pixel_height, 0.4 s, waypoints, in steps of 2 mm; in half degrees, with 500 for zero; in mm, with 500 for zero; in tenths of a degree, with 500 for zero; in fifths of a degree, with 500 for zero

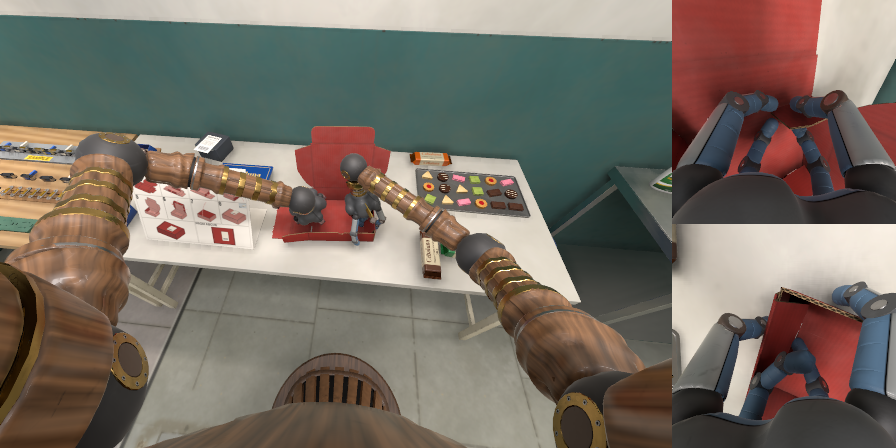R 123 802 559, 25 97 -5, -85 24 46, 36, tips 0 -32 182, 92 4 178, 6 23 183, 26 0 114. L -98 801 621, 1 85 53, -69 -38 62, 32, tips 0 25 179, 25 0 179, 0 -26 179, -26 0 179. Base. Head 5 55. Camera 1683, 0 82 57, 100 0 0

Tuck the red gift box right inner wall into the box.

R366223439500500501486t500506498i499500500m498494498r500500500 L311210439454498500501t500501500i500500500m500500500r500500500 B500500500 E500500
